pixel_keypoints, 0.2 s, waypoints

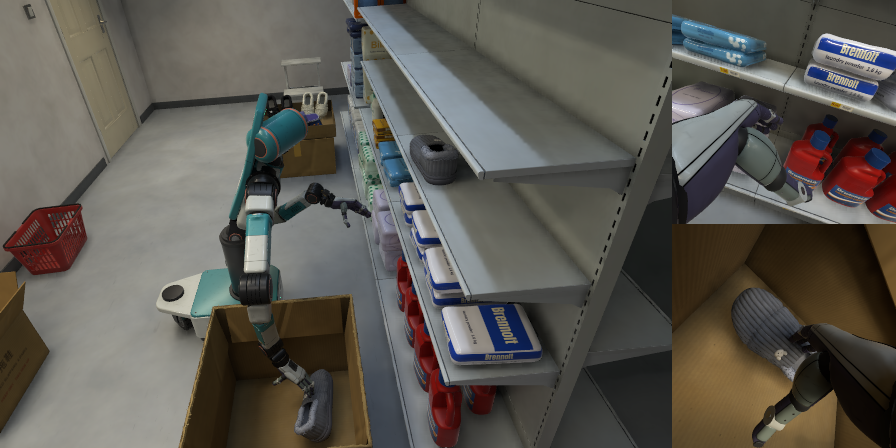R -164 625 1647, -17 90 40, 98 20 -3, 93, tips 15 -25 115, 21 115 112, 4 125 112, -12 116 113, -29 114 89. L 97 -21 1845, 52 83 -21, -82 41 -41, 93, tips 15 10 122, 21 -103 119, 4 -105 123, -13 -106 119, -28 -102 98. Camera 1559, -6 -83 -56

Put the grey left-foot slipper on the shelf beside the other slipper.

R460704498440736498469745498t500499500i500501499m500494503r500502499l500501500 L507457500511499500532483500
